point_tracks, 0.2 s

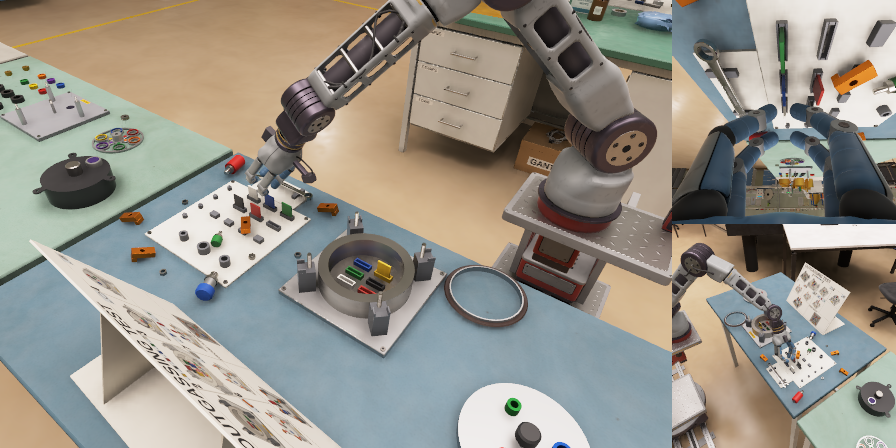R -157 -95 1018, -43 45 78, -60 51 -62, 13, tips 18 -15 147, 18 14 147, -18 15 147, -18 -15 147. Base. Camera 665, 2 -77 -64
0: (282.3, 148.9, 0.924)
1: (269.2, 176.8, 1.029)
2: (258.8, 183.5, 1.008)
3: (0.018, -0.015, 0.147)
4: (0.018, 0.014, 0.147)
5: (-0.018, 0.015, 0.147)
6: (-0.018, -0.015, 0.147)
base: (0.000, 0.000, 0.000)

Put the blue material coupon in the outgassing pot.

0: (282.6, 149.7, 0.925)
1: (269.1, 177.4, 1.029)
2: (258.9, 184.0, 1.008)
3: (0.018, -0.014, 0.147)
4: (0.018, 0.015, 0.147)
